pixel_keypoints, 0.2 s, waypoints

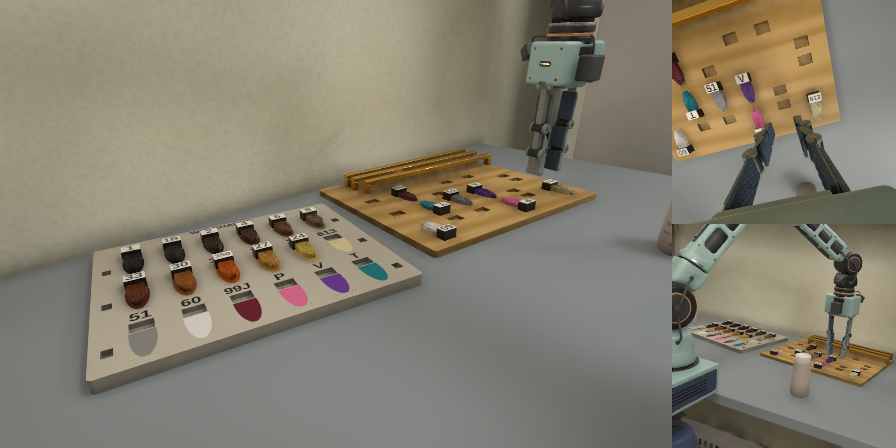R 353 -109 698, 2 91 41, 86 -22 46, 36. Base. Camera 275, -4 -92 -40

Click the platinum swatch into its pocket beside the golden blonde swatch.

R728293552704402551722395549
